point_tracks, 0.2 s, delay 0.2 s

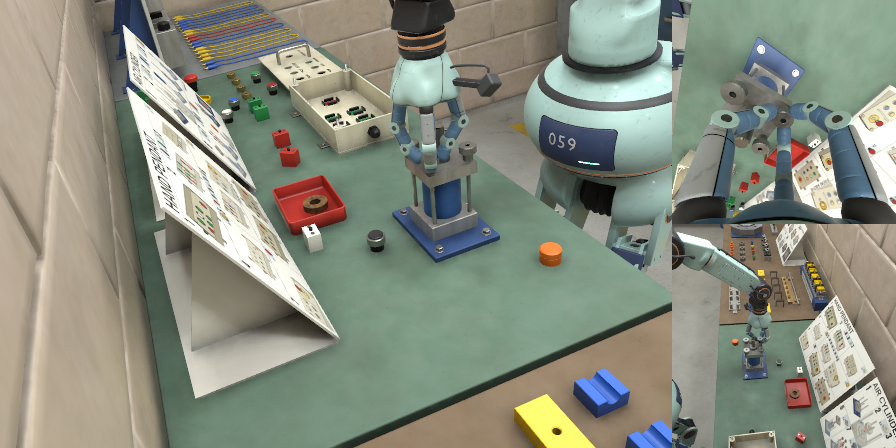R 132 -94 827, 15 82 55, -91 34 -25, 19, tips 0 -18 146, 14 8 146, -16 9 146. Base. Camera 546, -15 -82 -55
0: (423.2, 73.4, 0.761)
1: (441.4, 151.5, 0.832)
2: (417.1, 160.2, 0.822)
3: (0.000, -0.018, 0.146)
4: (0.014, 0.008, 0.146)
5: (-0.016, 0.009, 0.146)
base: (0.000, 0.000, 0.000)

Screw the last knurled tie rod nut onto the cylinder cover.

0: (423.2, 73.3, 0.761)
1: (438.1, 156.2, 0.822)
2: (420.7, 155.5, 0.832)
3: (0.000, -0.007, 0.141)
4: (0.002, 0.002, 0.140)
5: (-0.003, 0.002, 0.139)
